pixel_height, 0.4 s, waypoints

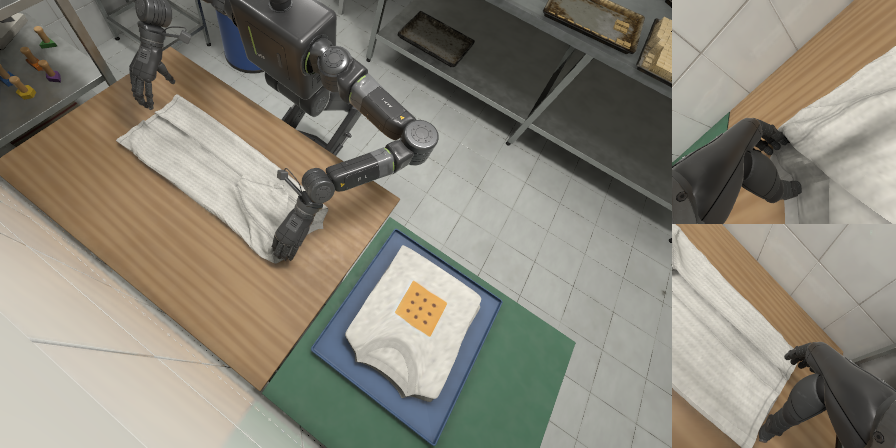R -451 839 801, 0 100 0, -40 0 -92, 96, tips 15 -12 123, 21 106 124, 4 106 125, -13 106 122, -27 101 104. L -37 928 358, -2 100 -3, 58 4 81, 59, tips 15 -12 126, 21 -86 127, 4 -86 126, -13 -84 123, -28 -84 110. Base. Camera 945, 10 91 41, 99 -11 0

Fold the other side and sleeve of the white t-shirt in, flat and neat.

R160092106t500500500i500499500m500500500r500500500l499503499 L285243012500500500537t501526496i500486498m500485499r500485498l500485496 B500500500
